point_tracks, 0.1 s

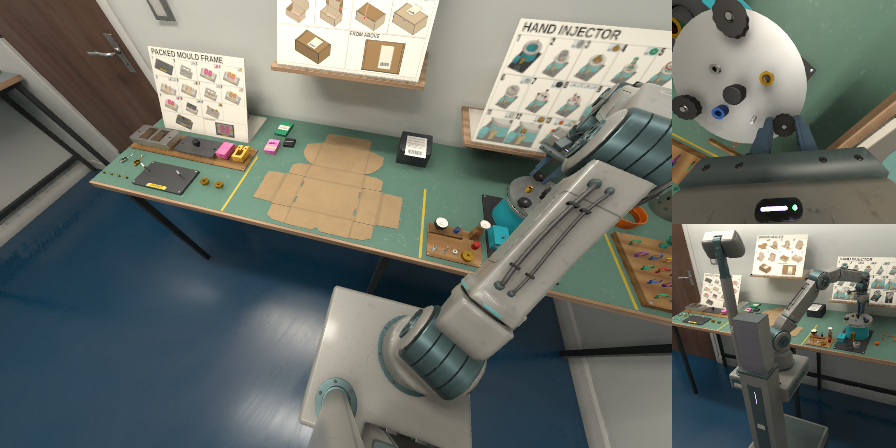R 624 -146 682, 0 53 85, -48 -74 46, 29. Base. Camera 635, 0 -53 -85
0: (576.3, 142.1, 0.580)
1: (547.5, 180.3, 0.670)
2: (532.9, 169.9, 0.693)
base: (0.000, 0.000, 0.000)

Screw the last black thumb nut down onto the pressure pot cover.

0: (576.2, 142.2, 0.580)
1: (543.8, 180.3, 0.671)
2: (536.5, 169.9, 0.693)
